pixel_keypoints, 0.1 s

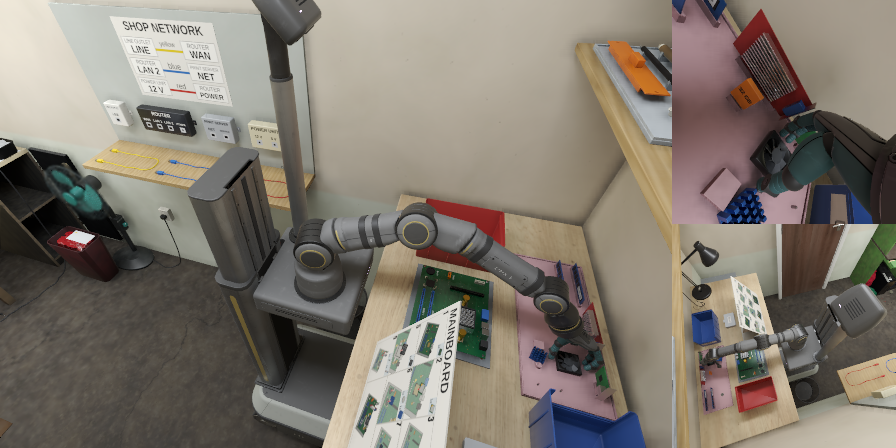R 555 323 815, -4 84 54, 96 19 -23, 62, tips 13 2 104, 20 76 105, 6 76 105. Base. Camera 839, -3 -72 -69

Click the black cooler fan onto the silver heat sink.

R752650503713695502748708504t500501500i500501500m500499500
